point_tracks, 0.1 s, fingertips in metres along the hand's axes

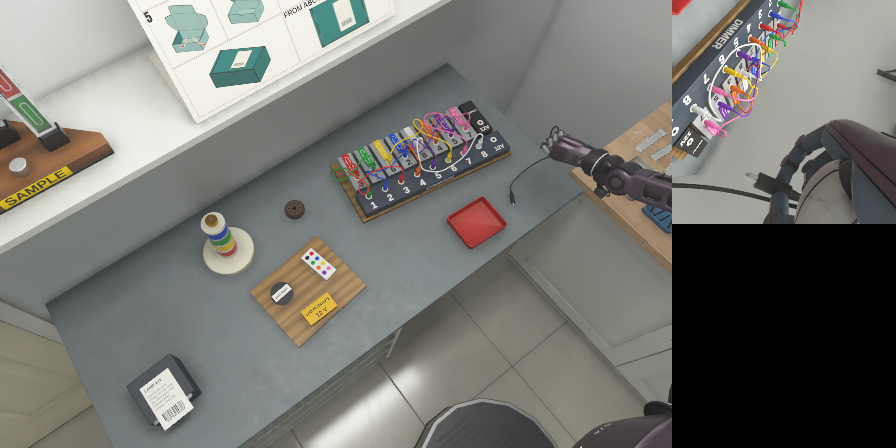R 541 -213 1210, 6 -68 73, -100 -4 4, 1, tips 15 29 90, 18 47 92, 5 38 52, -9 37 46, -19 36 42. Base. Camera 1261, -2 -42 -91
0: (568.9, 165.4, 1.122)
1: (559.1, 136.4, 1.209)
2: (550.3, 136.1, 1.210)
3 thumb: (0.015, 0.029, 0.090)
4 index: (0.018, 0.047, 0.092)
5 middle: (0.005, 0.038, 0.052)
6 ring: (-0.009, 0.037, 0.046)
7 little: (-0.019, 0.036, 0.042)
base: (0.000, 0.000, 0.000)

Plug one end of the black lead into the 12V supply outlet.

0: (568.9, 164.5, 1.126)
1: (558.9, 135.8, 1.213)
2: (550.7, 135.5, 1.214)
3 thumb: (0.016, 0.040, 0.084)
4 index: (0.017, 0.036, 0.084)
5 middle: (0.005, 0.038, 0.053)
6 ring: (-0.009, 0.036, 0.046)
base: (0.015, -0.030, 0.037)
